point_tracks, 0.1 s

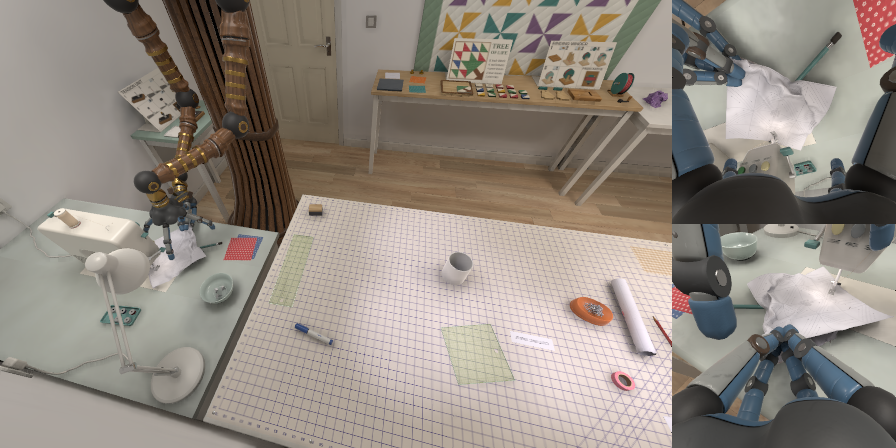R -723 15 1295, 26 93 -27, -73 38 57, 0, tips 0 -9 183, 12 -2 184, -2 8 183, -14 1 182. L -675 37 1176, -2 66 75, 99 -10 11, 195, tips 0 137 159, 138 0 162, 0 -139 162, -138 0 162. Base. Camera 1811, -4 -65 -76
0: (181.1, 203.3, 1.327)
1: (184.8, 225.3, 1.289)
2: (183.0, 226.8, 1.300)
3: (0.000, -0.009, 0.183)
4: (0.012, -0.002, 0.184)
5: (-0.002, 0.008, 0.183)
6: (-0.014, 0.001, 0.182)
10: (167.5, 212.5, 1.086)
11: (205.7, 229.0, 1.188)
12: (153.6, 234.0, 1.165)
13: (0.000, 0.137, 0.159)
14: (0.138, 0.000, 0.162)
15: (0.000, -0.139, 0.162)
16: (-0.138, 0.000, 0.162)
base: (0.000, 0.000, 0.000)

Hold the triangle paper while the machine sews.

0: (181.2, 203.3, 1.328)
1: (184.9, 225.3, 1.290)
2: (183.1, 226.8, 1.301)
3: (0.000, 0.006, 0.175)
4: (-0.011, 0.000, 0.173)
5: (0.000, -0.013, 0.172)
6: (0.005, 0.000, 0.171)
10: (167.5, 212.5, 1.086)
11: (205.7, 228.9, 1.188)
12: (153.7, 233.9, 1.165)
13: (0.000, 0.137, 0.158)
